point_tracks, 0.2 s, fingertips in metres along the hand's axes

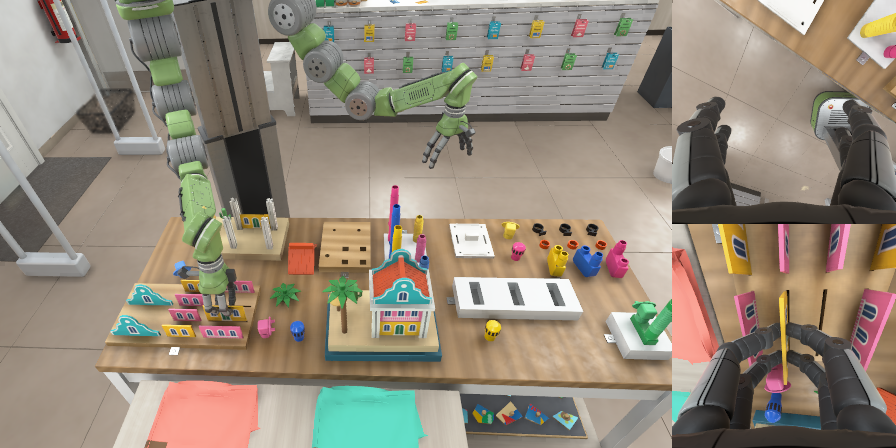R -296 223 1123, 4 81 58, 6 -58 81, 0, tips 18 -7 146, 18 8 146, -18 8 146, -18 -6 146. L 360 -221 1374, 4 73 68, -90 33 -30, 126, tips 18 74 147, 18 -74 147, -18 -74 147, -18 74 147. Base. Camera 986, -4 -73 -68
0: (213.2, 273.7, 1.053)
1: (221.5, 310.3, 1.115)
2: (223.6, 304.7, 1.131)
3 thumb: (0.018, -0.007, 0.146)
4 index: (0.018, 0.008, 0.146)
5 middle: (-0.018, 0.008, 0.146)
6 ring: (-0.018, -0.006, 0.146)
10: (452.0, 121.2, 1.293)
11: (427.8, 160.9, 1.353)
12: (464.9, 148.3, 1.396)
13 thumb: (0.018, 0.074, 0.147)
14 index: (0.018, -0.074, 0.147)
15 middle: (-0.018, -0.074, 0.147)
16 ring: (-0.018, 0.074, 0.147)
base: (0.000, 0.000, 0.000)

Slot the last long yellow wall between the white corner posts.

0: (212.9, 261.0, 1.049)
1: (221.2, 298.5, 1.110)
2: (223.3, 293.0, 1.127)
3 thumb: (0.018, 0.008, 0.138)
4 index: (0.018, -0.015, 0.133)
5 middle: (-0.018, -0.014, 0.133)
6 ring: (-0.018, 0.016, 0.133)
10: (452.1, 121.2, 1.293)
11: (427.8, 160.9, 1.353)
12: (464.9, 148.3, 1.396)
